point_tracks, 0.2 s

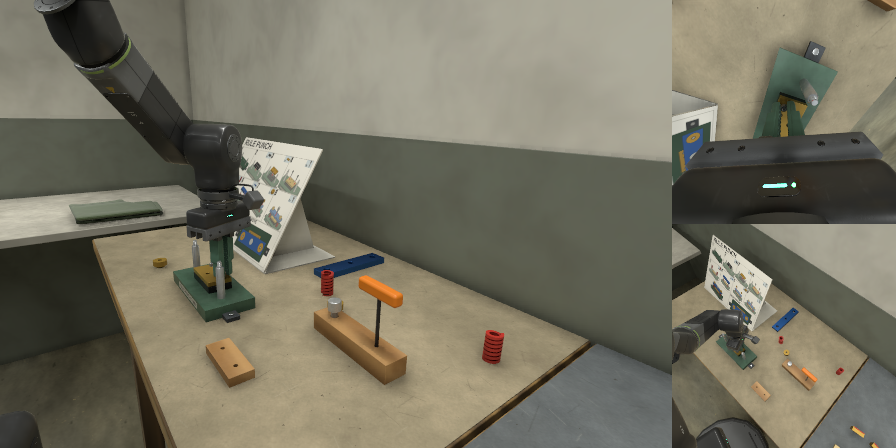R -210 84 716, -3 96 27, -48 23 -85, 9. Base. Camera 342, 2 -96 -28
0: (218.3, 205.2, 0.683)
1: (227.4, 265.6, 0.728)
2: (216.2, 270.7, 0.704)
base: (0.000, 0.000, 0.000)

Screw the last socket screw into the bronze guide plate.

0: (217.6, 205.1, 0.683)
1: (227.3, 267.0, 0.721)
2: (216.3, 269.0, 0.711)
